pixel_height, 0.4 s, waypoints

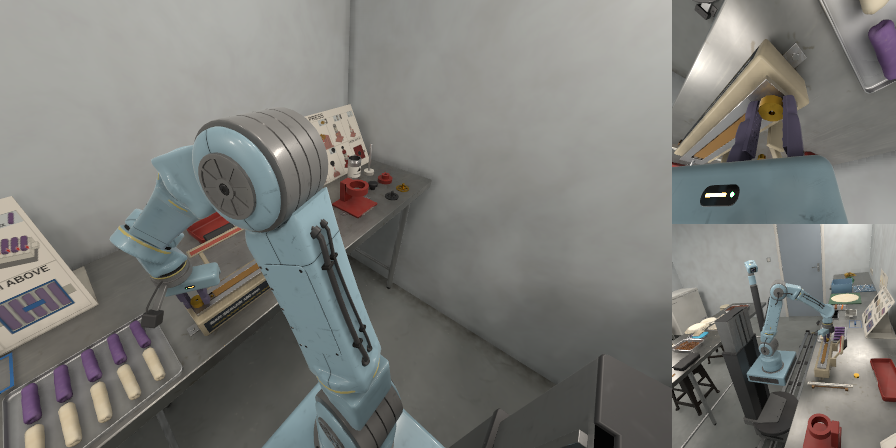R -323 471 317, 0 100 0, -95 0 -30, 25. Base. Camera 551, 0 62 78, 100 0 0

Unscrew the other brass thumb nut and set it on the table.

R191305079500403500475 B500501500
